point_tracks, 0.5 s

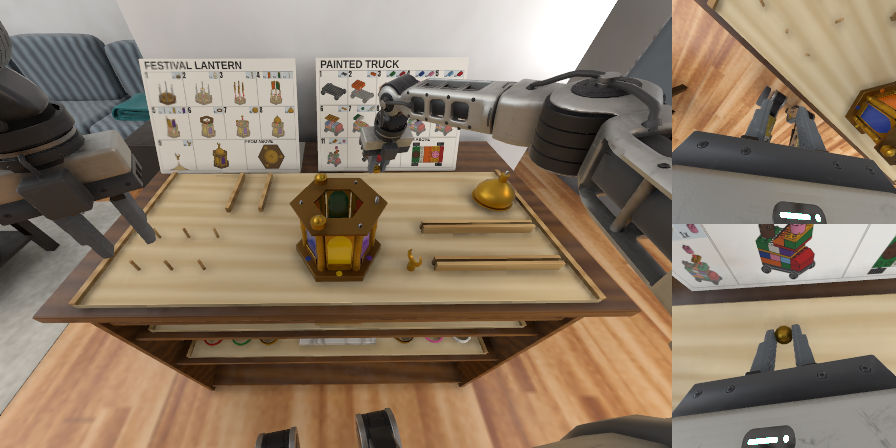R 109 -152 653, -6 44 90, 98 -13 13, 23. L -264 19 306, 0 70 72, 86 -37 35, 36. Base. Head -9 46. Camera 427, 0 -70 -72
0: (386.8, 131.1, 0.546)
1: (368.0, 166.9, 0.650)
2: (383.4, 165.2, 0.656)
10: (42.0, 151.3, 0.220)
11: (149.5, 230.0, 0.316)
12: (97.7, 247.2, 0.296)
base: (0.000, 0.000, 0.000)
head: (-0.158, 0.800)

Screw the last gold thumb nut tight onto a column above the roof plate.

0: (396.5, 110.3, 0.443)
1: (370.7, 158.8, 0.543)
2: (386.1, 155.2, 0.554)
10: (41.8, 151.3, 0.220)
11: (149.5, 230.0, 0.316)
12: (97.6, 247.2, 0.296)
